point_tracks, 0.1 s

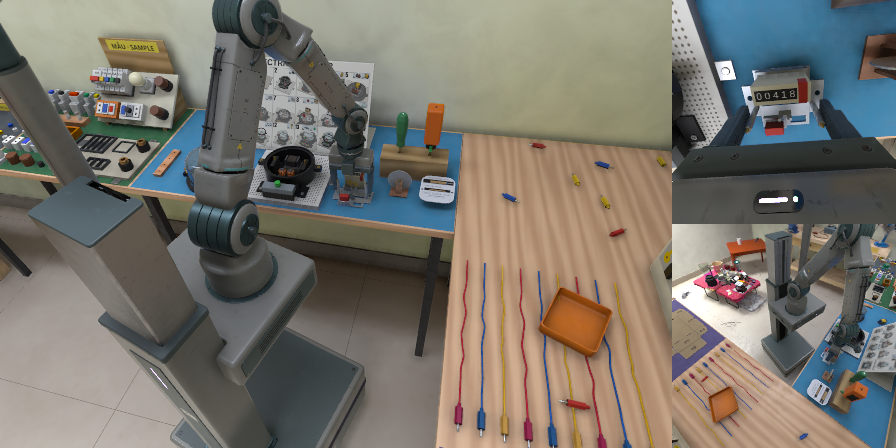R 46 -104 1189, 6 69 72, 97 14 -21, 87. Base. Camera 824, -6 -69 -72
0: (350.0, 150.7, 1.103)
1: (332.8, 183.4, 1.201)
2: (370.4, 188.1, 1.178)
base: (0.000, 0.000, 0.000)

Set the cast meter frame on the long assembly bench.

0: (349.9, 150.6, 1.103)
1: (329.7, 183.0, 1.202)
2: (373.6, 188.5, 1.176)
